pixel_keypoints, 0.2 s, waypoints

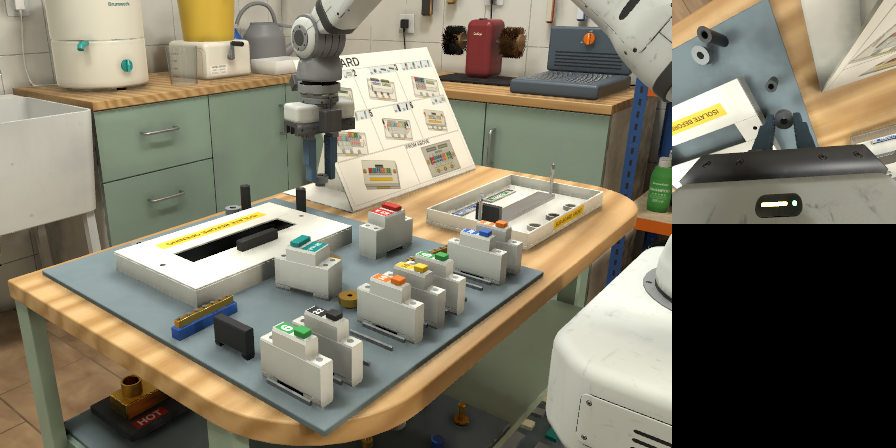R -26 -87 1080, 1 94 33, 85 -18 50, 26. Base. Camera 373, -1 -94 -34

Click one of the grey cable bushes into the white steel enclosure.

R500289487495399493505397481 B500500500
